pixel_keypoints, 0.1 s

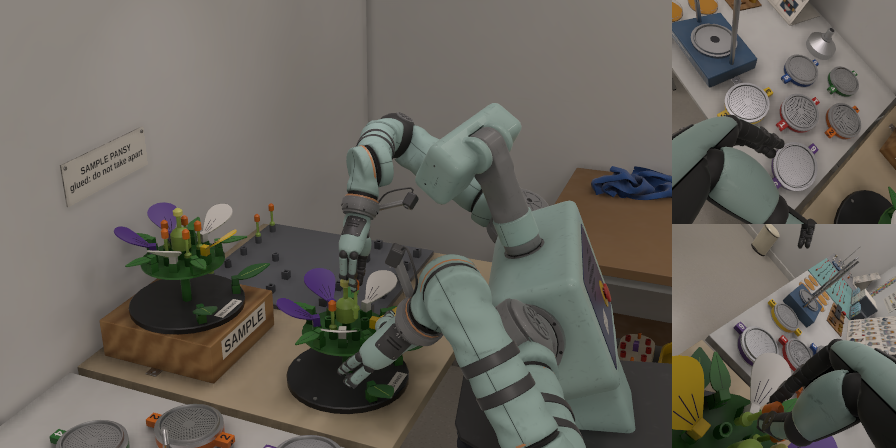R 33 101 1518, 3 91 41, -42 38 -82, 4, tips 13 26 105, 14 49 106, 6 37 57. L 43 163 1211, -15 9 98, 62 -77 17, 81, tips 13 10 103, 18 -89 104, 3 -89 105. Base. Camera 1680, -3 -91 -41

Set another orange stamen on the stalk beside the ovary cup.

R518503504521595502517602505t500504499i501495499m500500500 L549684500 B500500500
